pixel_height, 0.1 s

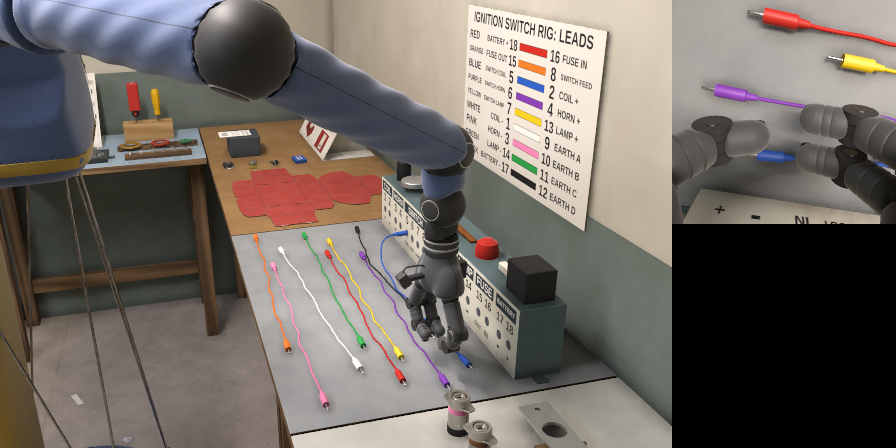R 167 682 1116, 0 100 0, -37 0 93, 19, tips 0 -21 159, 15 20 160, -15 20 160. Base. Camera 737, -1 37 93, 100 2 0

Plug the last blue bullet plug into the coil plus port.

R438349045499499499501t500500500i500501500m500500500 B500500500
